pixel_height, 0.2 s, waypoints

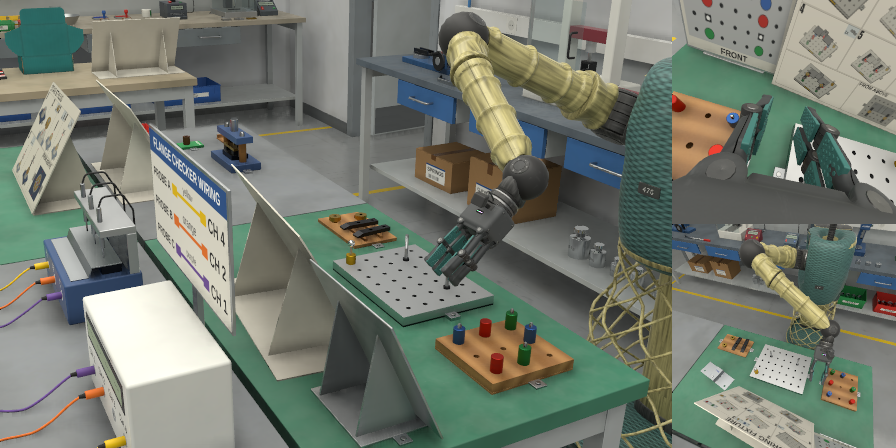R 215 616 1356, -67 65 -37, -49 0 87, 39. Camera 753, 0 37 93, 100 -1 0

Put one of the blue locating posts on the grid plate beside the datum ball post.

R460278131499502499500
